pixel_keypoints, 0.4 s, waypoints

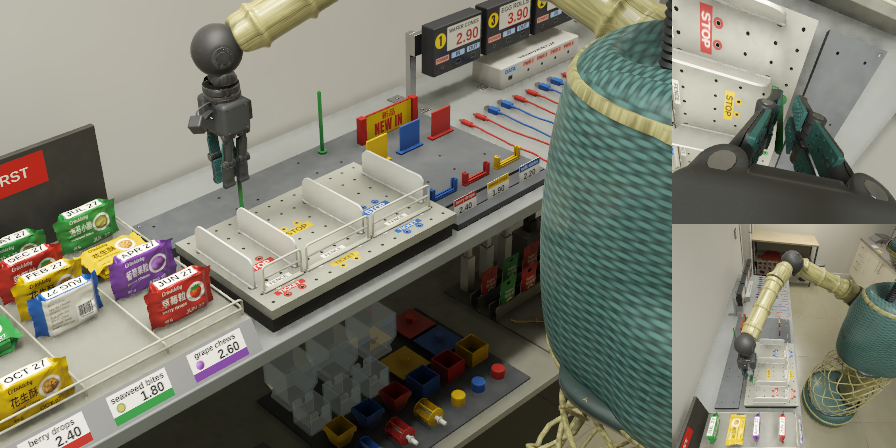R -186 -91 1826, 5 85 52, -65 -37 66, 16. Camera 975, -4 -85 -52

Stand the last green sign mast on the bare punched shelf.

R386309492401409490385395495
